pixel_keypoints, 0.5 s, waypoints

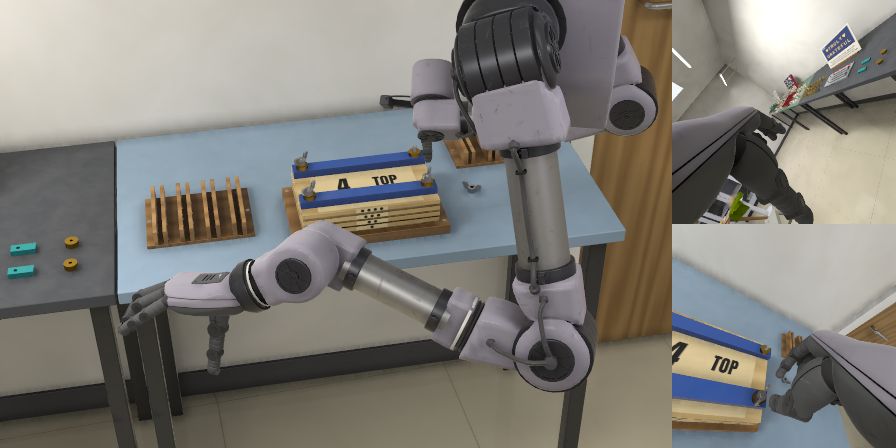R 173 -138 2039, 3 81 59, 19 -58 79, 13, tips 15 27 124, 22 66 126, 5 44 74, -11 40 66, -27 38 59. L -207 152 1421, -41 81 41, 86 49 -11, 96, tips 15 12 123, 26 -105 124, 5 -106 125, -16 -106 122, -40 -102 103. Base. Camera 1264, -3 -81 -59

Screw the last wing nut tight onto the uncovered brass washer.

R593302500591393501593381499t500500500i500500500m500500499r500500499l500500500 L374564500 B446478464
